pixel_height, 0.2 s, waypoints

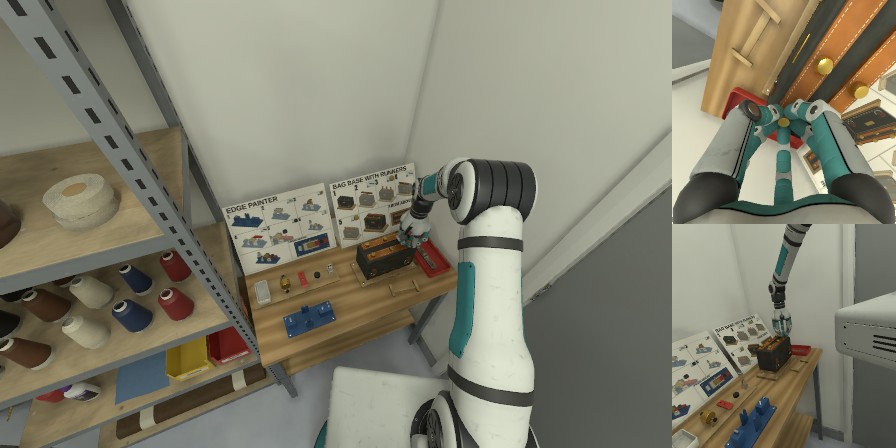R 275 786 616, 0 100 0, 3 0 100, 14, tips 0 -15 146, 14 -5 146, 9 12 146, -9 12 146, -14 -5 146. Base. Camera 953, 0 75 67, 100 0 0

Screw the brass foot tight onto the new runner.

R408240167500596500487t500504498i495502497m496495497r504495497l505502497 B500500500
